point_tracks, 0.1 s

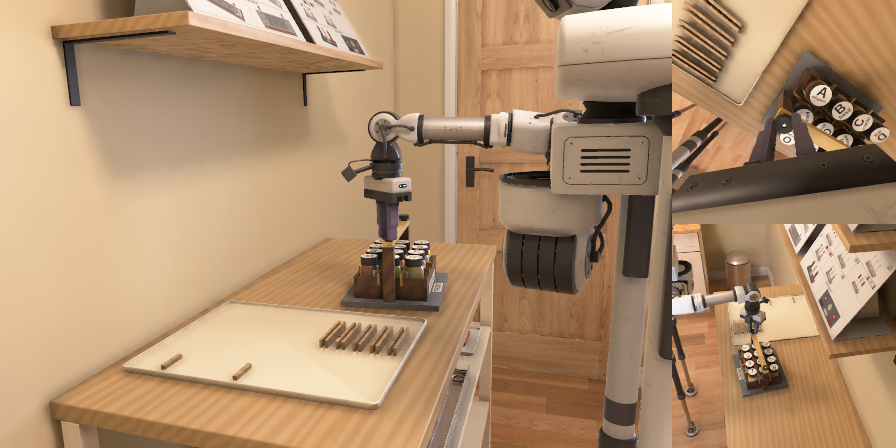R 111 20 1212, 3 98 19, -49 -15 86, 23. Base. Camera 422, -4 -98 -19
0: (385.8, 176.2, 1.190)
1: (392.6, 233.7, 1.194)
2: (381.2, 230.5, 1.230)
base: (0.000, 0.000, 0.000)

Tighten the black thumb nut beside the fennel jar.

0: (385.9, 176.2, 1.190)
1: (389.6, 232.9, 1.203)
2: (384.3, 231.3, 1.221)
